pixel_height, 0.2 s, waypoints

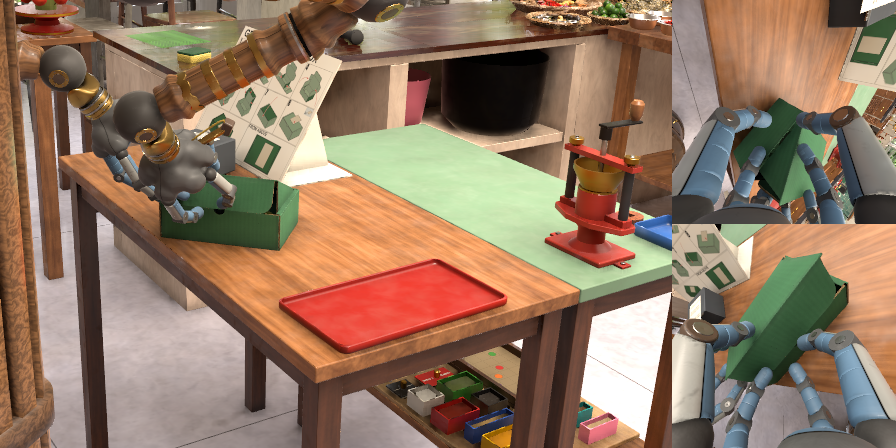R -218 629 1688, 24 71 67, -25 71 -66, 72, tips 0 -67 179, 39 0 179, 0 24 181, -36 -3 177. L -302 636 1818, 59 77 24, 2 -31 95, 69, tips 0 37 179, 38 0 179, 5 -51 183, -39 4 179. Base. Camera 724, 1 37 93, 100 -4 0

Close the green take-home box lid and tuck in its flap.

R200197093500501499501t500500500i500500500m500500500r485508504 L162173091500501500487t500500500i500500500m495513496r502493499 B500500500
